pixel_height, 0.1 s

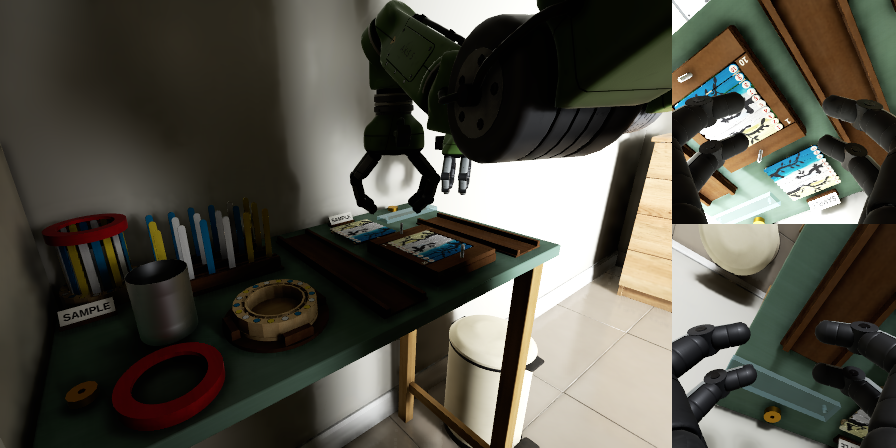R 283 211 815, 1 100 -1, -41 0 -91, 44, tips 18 -31 131, 18 30 131, -18 30 131, -18 -30 130. L 89 164 554, 0 100 0, -100 0 1, 57, tips 18 36 137, 18 -37 139, -18 -37 139, -18 37 139. Base. Camera 280, -1 33 95, 100 4 0

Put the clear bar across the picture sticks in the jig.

R439189069500450501501t500500500i500501500m500501500r500499500 L362199130500447500529t500517509i500482508m500481508r500518508 B500500500
